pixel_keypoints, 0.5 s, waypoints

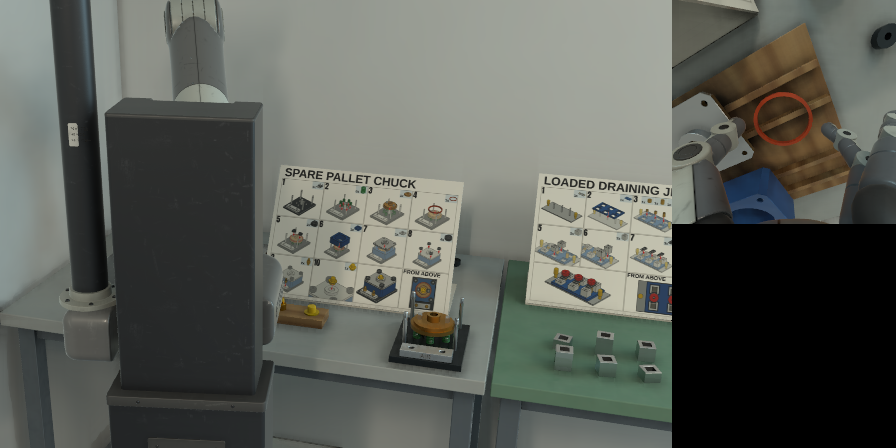R -297 81 2009, -3 95 32, -67 22 -71, 104, tips 0 -65 176, 30 125 157, 0 63 178, -30 125 156. Base. Camera 1575, 3 -94 -34

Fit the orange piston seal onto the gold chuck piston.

R370491503392553505348575502t500500500i500500500m500500500r500499500 B500500500
